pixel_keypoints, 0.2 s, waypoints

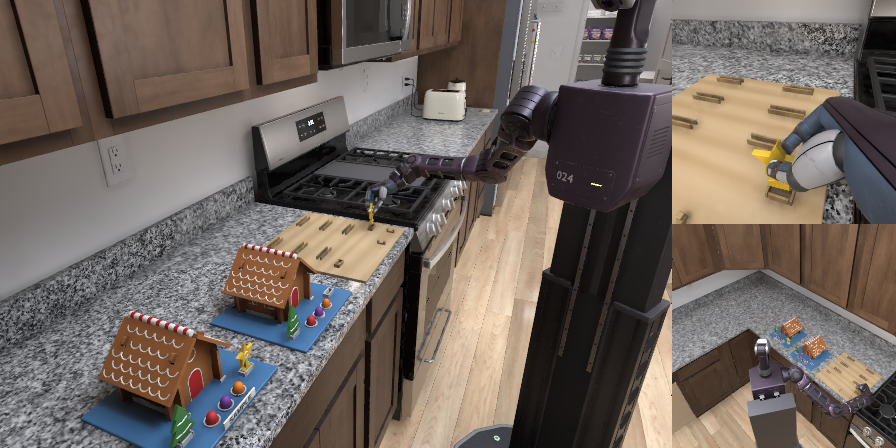R 115 -44 1453, -27 93 -25, -91 -17 38, 0, tips 13 33 104, 13 48 105, 6 37 57, -8 33 51, -17 33 46. Base. Camera 1544, -1 -91 -41

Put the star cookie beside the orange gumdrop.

R544423497540476496531473498t502512496i502489496m500500498r500500499l500500499 B500500500
